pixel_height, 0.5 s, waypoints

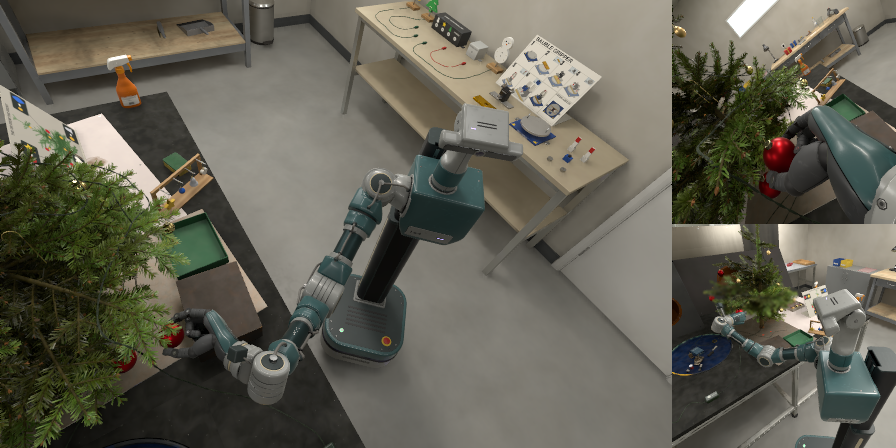R -220 770 261, -96 26 -10, -11 0 99, 29, tips 15 14 124, 15 74 125, 6 44 70, -10 41 62, -21 40 56. Base. Camera 1137, 12 80 59, 99 -15 0

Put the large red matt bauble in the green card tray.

R190333366501499498485t500513498i501488498m500500495r500500495l500501497 B500500500
